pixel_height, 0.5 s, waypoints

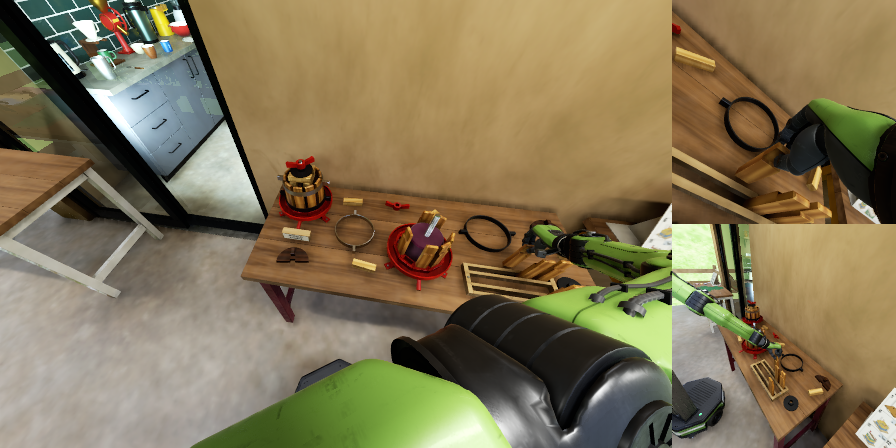R 649 645 393, 19 98 8, 19 -12 97, 5, tips 15 37 125, 24 57 125, 6 57 126, -10 42 56. Base. Head -23 53. Camera 813, 0 80 61, 100 0 0

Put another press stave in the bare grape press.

R516239168504515471495t501513496i498495498m500493497r500499500 E500500
